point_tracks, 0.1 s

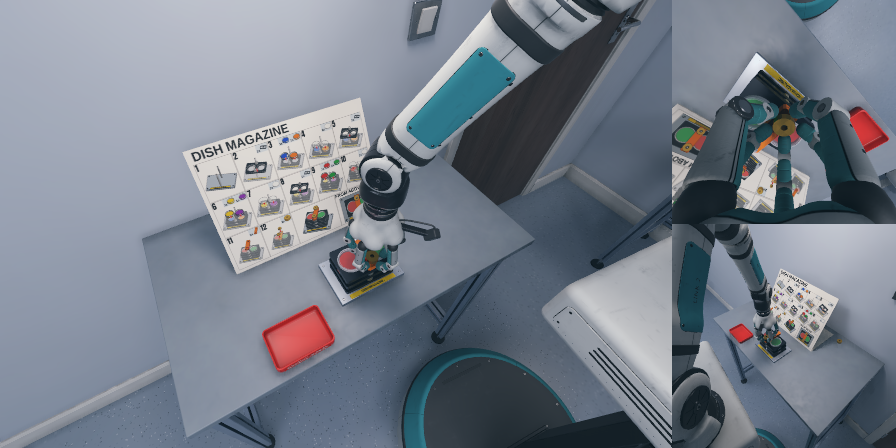R 76 67 682, 0 62 78, -96 22 -18, 33, tips 0 -24 147, 23 -8 147, 15 20 147, -14 20 147, -23 -7 146. Base. Camera 687, 0 -62 -78
0: (377.4, 218.5, 0.588)
1: (383.1, 251.7, 0.687)
2: (359.5, 257.8, 0.677)
3: (0.000, -0.024, 0.147)
4: (0.023, -0.008, 0.147)
5: (0.015, 0.020, 0.147)
6: (-0.014, 0.020, 0.147)
7: (-0.023, -0.007, 0.146)
base: (0.000, 0.000, 0.000)

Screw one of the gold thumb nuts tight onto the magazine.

0: (377.1, 218.3, 0.587)
1: (380.0, 247.7, 0.692)
2: (362.3, 261.9, 0.670)
7: (-0.023, -0.007, 0.147)
